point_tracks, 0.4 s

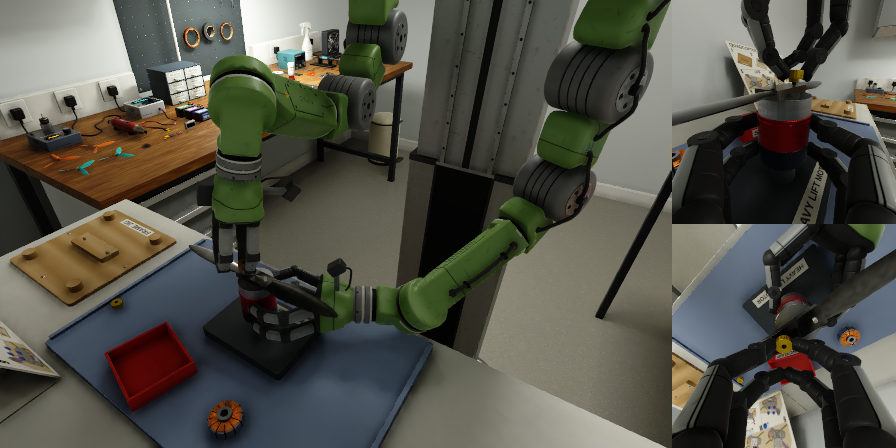R -159 59 605, -18 86 49, 37 52 -77, 13, tips 18 -14 147, 18 15 146, -18 6 143, -18 -6 143. L -120 126 644, -100 -3 4, 5 -56 83, 49, tips 18 32 146, 18 -33 146, -18 -34 146, -18 33 146. Base. Camera 549, 0 -83 -56
0: (236.2, 191.4, 0.547)
1: (230.1, 254.8, 0.618)
2: (233.8, 267.7, 0.593)
3: (0.018, -0.014, 0.147)
4: (0.018, 0.015, 0.146)
5: (-0.018, 0.006, 0.143)
6: (-0.018, -0.006, 0.143)
10: (334.7, 302.5, 0.639)
11: (265.6, 285.4, 0.672)
12: (257.0, 315.8, 0.615)
13: (0.018, 0.032, 0.146)
14: (0.018, -0.033, 0.146)
15: (-0.018, -0.034, 0.146)
16: (-0.018, 0.033, 0.146)
base: (0.000, 0.000, 0.000)

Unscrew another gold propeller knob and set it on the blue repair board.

0: (233.0, 189.8, 0.550)
1: (231.7, 264.3, 0.599)
2: (244.2, 266.2, 0.595)
3: (0.018, 0.002, 0.139)
4: (0.018, -0.007, 0.136)
5: (-0.018, -0.007, 0.136)
6: (-0.018, 0.007, 0.136)
10: (335.0, 302.6, 0.639)
11: (265.1, 288.5, 0.666)
12: (258.3, 312.4, 0.621)
13: (0.019, -0.001, 0.133)
14: (0.017, 0.014, 0.125)
15: (-0.019, 0.014, 0.123)
16: (-0.019, -0.013, 0.124)
